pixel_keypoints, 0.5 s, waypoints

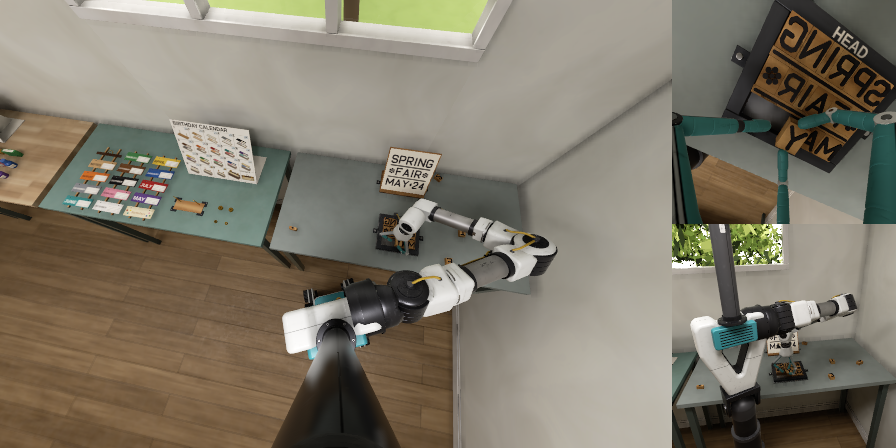R 300 95 1138, 2 37 93, 99 15 -8, 43, tips 0 -26 171, 25 13 172, -25 13 172. Base. Camera 1124, -1 -36 -93

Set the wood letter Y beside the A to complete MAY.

R562515509553525507562527508t500500500i496499499m504499499 B500499500
